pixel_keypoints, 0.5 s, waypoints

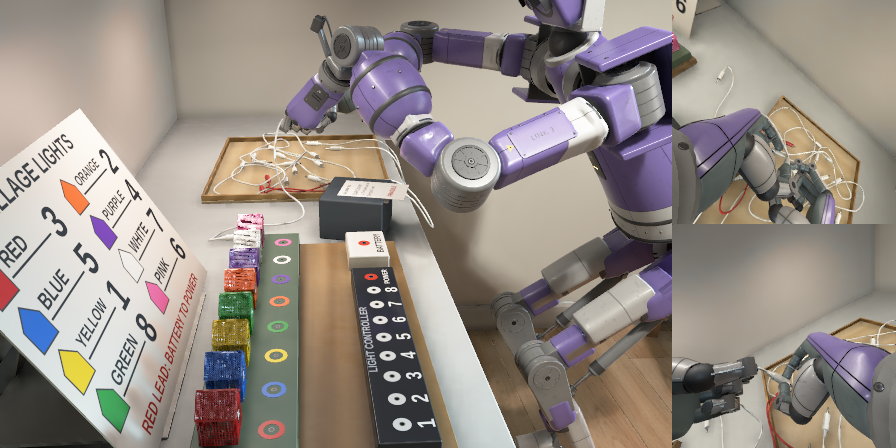R -69 -184 1275, -44 81 -39, -84 -21 51, 0, tips 17 36 107, 19 55 107, 7 45 62, -10 43 56. L -69 -214 1241, -13 8 99, 64 -75 15, 13, tips 18 -27 107, 17 -67 108, 7 -43 74, -10 -40 66. Base. Camera 465, -1 -92 -40

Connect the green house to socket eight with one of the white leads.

R491298500470363499460361502t501519490i505481483m500500500r500500500 L471333529469343526457364525t500500499i500500500m500500500r500500500 B500500500
